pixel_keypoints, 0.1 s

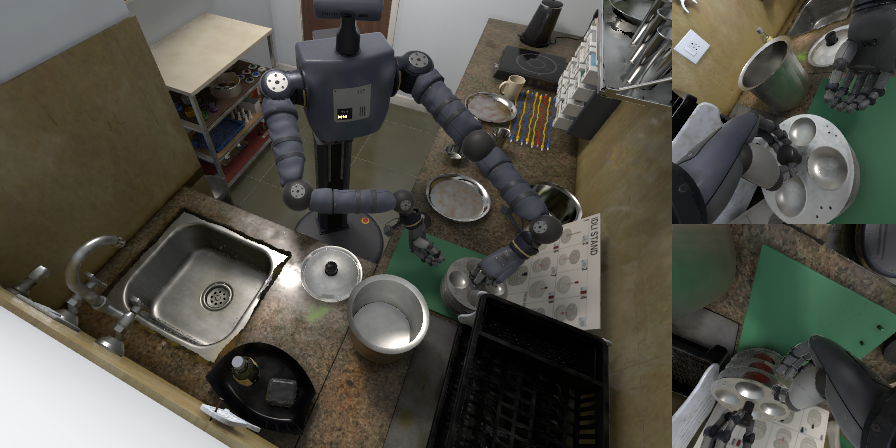R 318 114 1047, 75 63 -20, -17 46 87, 18, tips 15 30 124, 21 64 126, 4 63 125, -13 64 122, -28 66 109. L 423 155 975, -1 59 81, 89 -36 27, 23, tips 16 -27 124, 23 -67 125, 2 -64 125, -10 -42 56, -22 -41 51. Base. Camera 1028, 1 -59 -81

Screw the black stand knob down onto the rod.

R570516500t500500501i500500500m500500500r500500500l500500500 L658546498646574497638582499t500501500i499500500m500499500r500501500l500500500 B500500500
